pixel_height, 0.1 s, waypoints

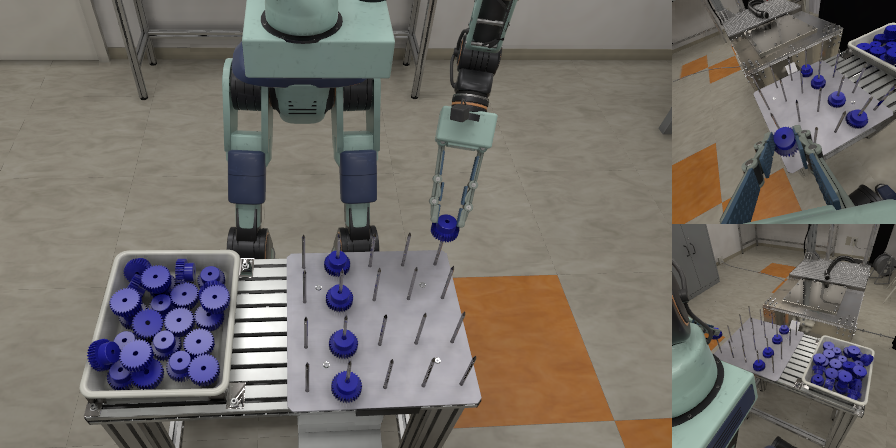R 234 723 644, -14 71 -69, -98 0 20, 33. Base. Camera 871, 3 76 64, 100 -4 0

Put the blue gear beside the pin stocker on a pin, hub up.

R443229098500500499491 B500500500
